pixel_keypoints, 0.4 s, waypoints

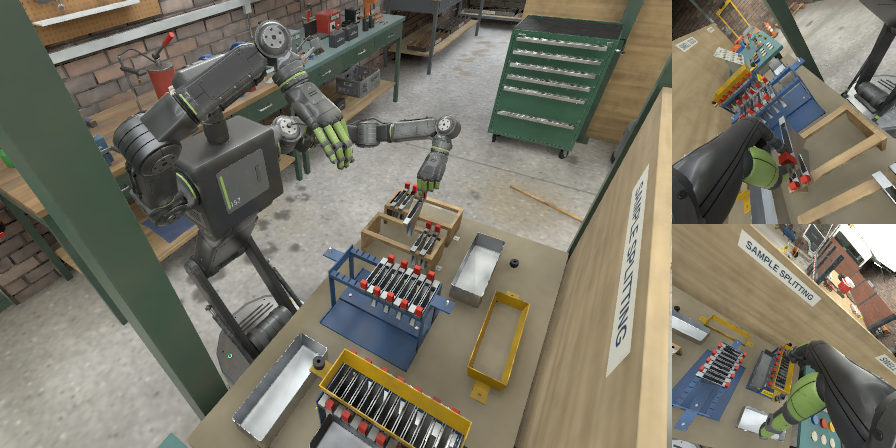R -20 -154 774, 4 75 66, 77 40 -50, 96, tips 15 -12 123, 21 106 124, 4 106 125, -13 107 122, -28 104 102. L 297 -107 1256, 5 75 66, 56 -57 60, 2, tips 15 -35 124, 16 -60 126, 7 -45 63, -10 -42 57, -21 -40 52. Base. Camera 1024, -5 -74 -67

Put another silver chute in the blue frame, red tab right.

R486304501470376501511401501t500500500 L583390427579439430578441434t501491497i502511496m500500500r501500500l500500500 B500501500
